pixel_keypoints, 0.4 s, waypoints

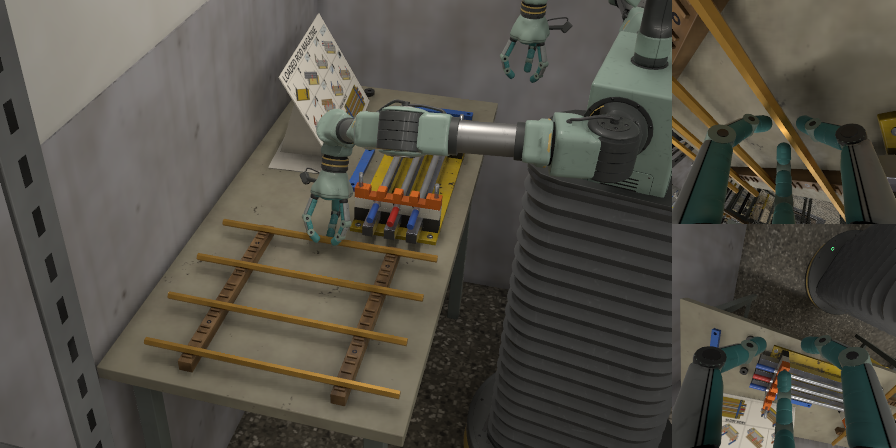R 469 -377 2033, 1 81 59, -43 53 -73, 46, tips 0 -31 147, 27 15 147, -27 16 147. L -19 27 1824, -10 97 23, 26 -19 95, 33, tips 0 25 147, 21 -12 147, -21 -12 147. Base. Camera 1119, 0 -81 -58

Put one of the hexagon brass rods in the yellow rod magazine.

R692204500689264501682282499t500500500i500499500m501499500 L496441500494515502486524499t500500500i500500500m500500500 B500500500
